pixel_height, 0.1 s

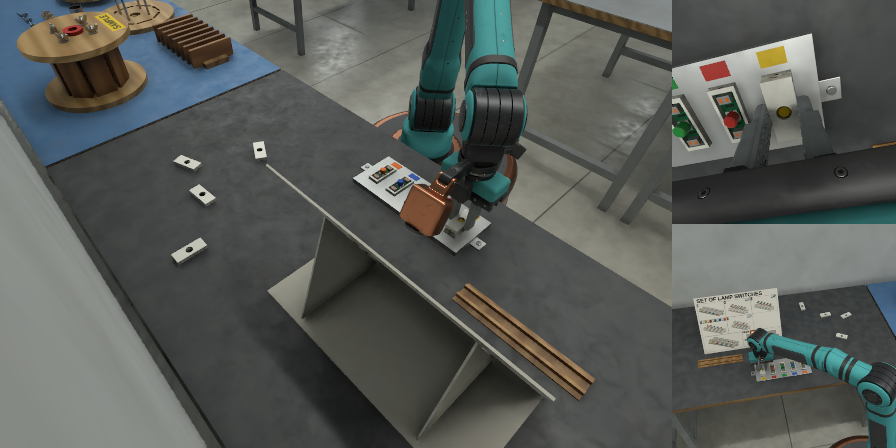R 231 599 560, 0 100 0, 66 0 -75, 26. Base. Camera 636, -1 74 67, 100 1 0

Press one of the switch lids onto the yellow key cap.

R460219031500500500481 B500500500
